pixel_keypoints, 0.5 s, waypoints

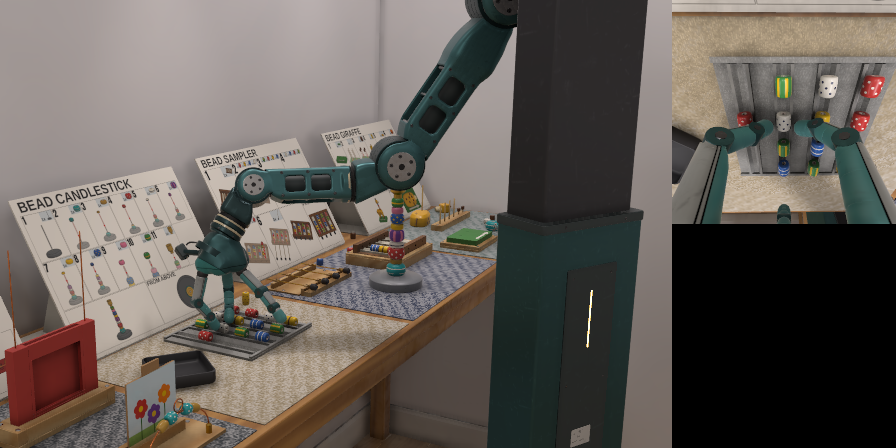R -195 172 1581, 6 98 20, 86 -15 49, 91, tips 0 -24 153, 20 11 152, -100 58 134. Base. Camera 560, 1 -97 -23

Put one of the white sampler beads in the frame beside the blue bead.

R386552502361658500420639502t500500500i500500500m500500500 B500500500
